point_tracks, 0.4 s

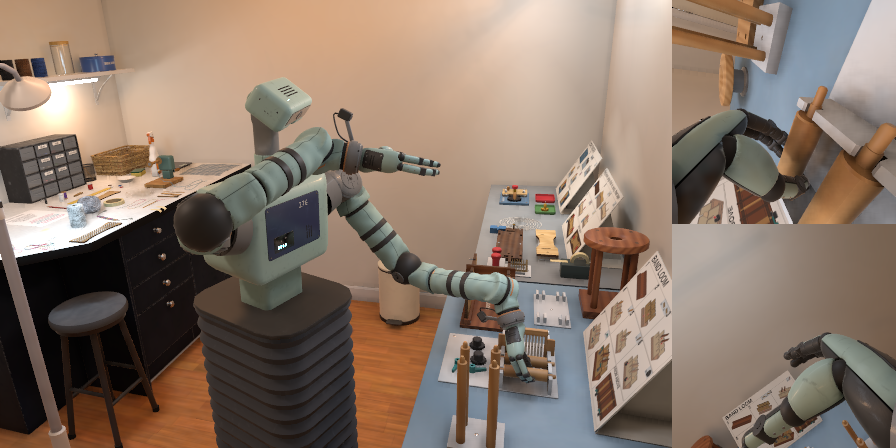R 161 -123 1044, 83 -1 55, 53 32 -79, 81, tips 13 -10 103, 18 89 104, 3 90 105. L 459 352 1269, 55 81 21, 31 -43 85, 31, tips 13 -17 104, 20 -60 106, 6 -62 105. Base. Camera 818, -6 -94 -33
0: (368.0, 156.4, 0.978)
1: (400.9, 154.7, 1.084)
2: (434.2, 166.3, 1.004)
3: (0.013, -0.010, 0.103)
4: (0.018, 0.089, 0.104)
5: (0.003, 0.090, 0.105)
10: (503.7, 332.2, 1.244)
11: (527.8, 364.0, 1.290)
12: (527.8, 378.1, 1.247)
13: (0.013, -0.017, 0.104)
14: (0.020, -0.060, 0.106)
15: (0.006, -0.062, 0.105)
base: (0.000, 0.000, 0.000)

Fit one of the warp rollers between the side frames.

0: (367.8, 156.3, 0.978)
1: (400.7, 154.7, 1.084)
2: (433.9, 166.2, 1.005)
10: (503.6, 332.7, 1.244)
11: (527.9, 367.4, 1.281)
12: (527.8, 375.5, 1.256)
13: (0.013, -0.021, 0.104)
14: (0.020, -0.052, 0.106)
15: (0.006, -0.055, 0.105)
